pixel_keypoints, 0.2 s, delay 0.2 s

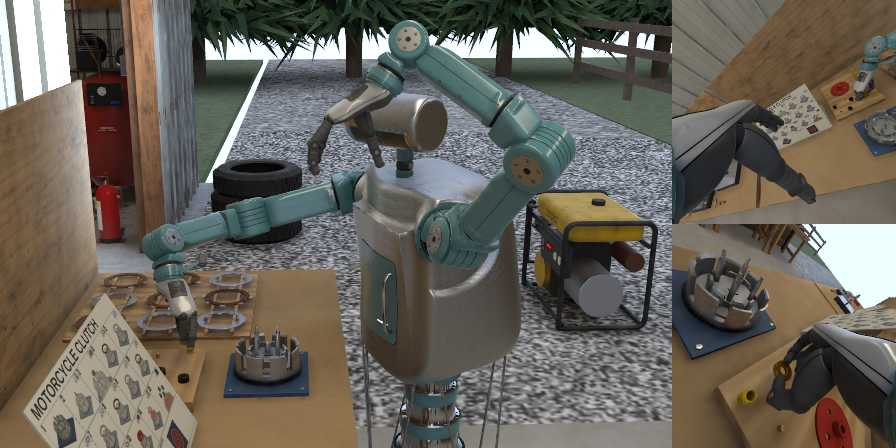R -314 253 1686, 0 96 28, 40 25 -88, 13, tips 17 27 106, 18 66 108, 6 44 64. L 19 -102 1361, 0 96 28, 95 -9 31, 96, tips 15 12 123, 21 -106 124, 4 -106 125. Base. Camera 776, 0 -96 -28

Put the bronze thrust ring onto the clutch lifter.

R378566482379645479382650486t500502499i500496498m500501499 L510303500 B500500500
